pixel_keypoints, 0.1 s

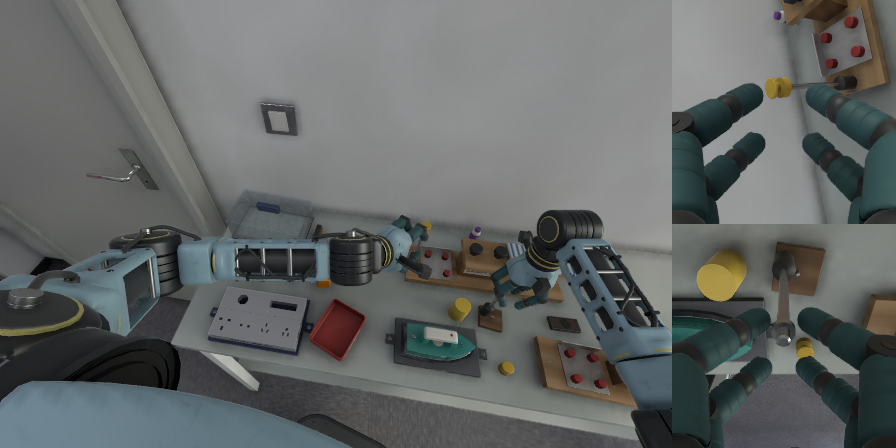R 388 161 656, -2 69 72, 99 12 -10, 16, tips 19 -16 131, 19 16 131, -19 16 131, -19 -16 131. L 160 39 623, 62 -7 78, -29 90 31, 25, tips 19 21 131, 19 -21 131, -19 -21 131, -19 21 131. Base. Head 23 52. Camera 1569, 0 -62 -79

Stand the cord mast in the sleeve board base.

R699559500665604499678608501t500505500i500496500m500495500r500505500 L546538500569542502579510498t500500500i500500500m500500500r500500500 B500500500
